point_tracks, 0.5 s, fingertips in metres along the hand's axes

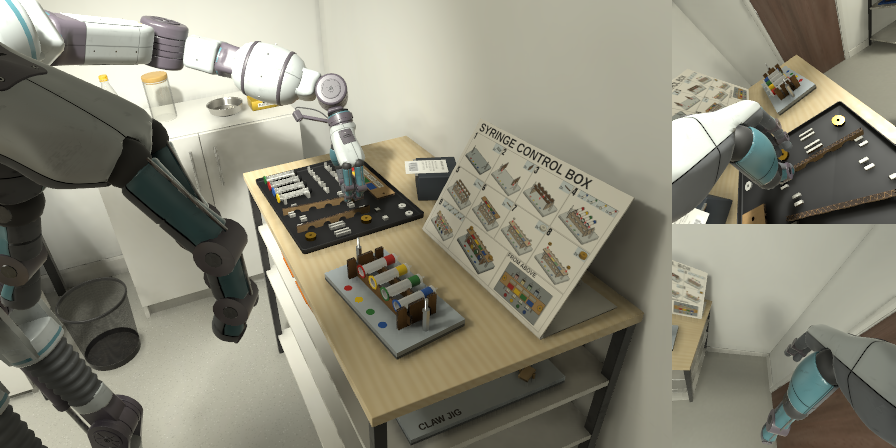R -131 40 313, 7 84 55, 99 2 -16, 119, tips 21 -14 152, 30 130 154, 6 130 155. L 33 -84 1313, 8 83 55, -39 -48 78, 20, tips 21 -38 153, 34 -78 154, 9 -78 155. Base. Camera 729, -7 -84 -54
0: (47.5, 99.9, 0.248)
1: (21.1, 284.6, 0.324)
2: (229.8, 293.5, 0.302)
3 thumb: (0.021, -0.014, 0.152)
4 index: (0.030, 0.130, 0.154)
5 middle: (0.006, 0.130, 0.155)
10: (344.7, 147.6, 1.248)
11: (344.6, 186.9, 1.329)
12: (351.0, 193.6, 1.298)
13 thumb: (0.021, -0.038, 0.153)
14 index: (0.034, -0.078, 0.154)
15 middle: (0.009, -0.078, 0.155)
base: (0.000, 0.000, 0.000)

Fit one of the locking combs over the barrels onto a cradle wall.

0: (47.1, 99.4, 0.248)
1: (20.8, 284.3, 0.324)
2: (229.5, 293.2, 0.302)
10: (345.1, 162.6, 1.268)
11: (344.9, 200.6, 1.349)
12: (351.2, 207.4, 1.318)
